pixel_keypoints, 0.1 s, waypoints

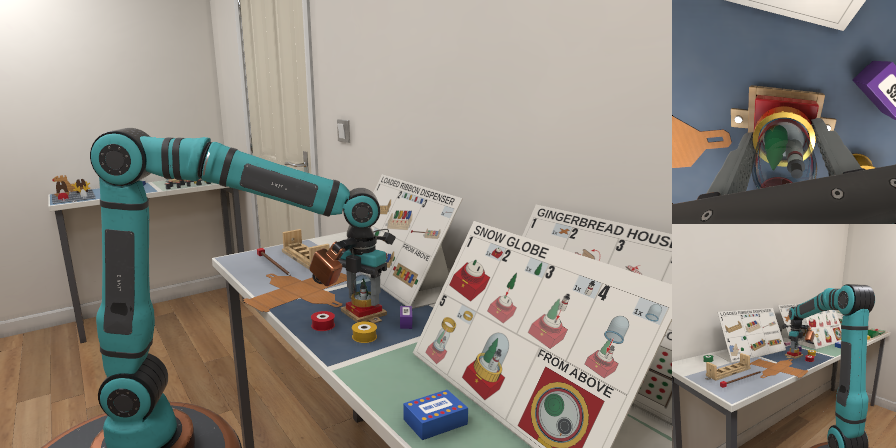R 68 178 1238, 4 96 26, 75 14 -65, 59. Camera 1366, -4 -96 -26

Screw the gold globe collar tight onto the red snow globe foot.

R525538500522599507531616494
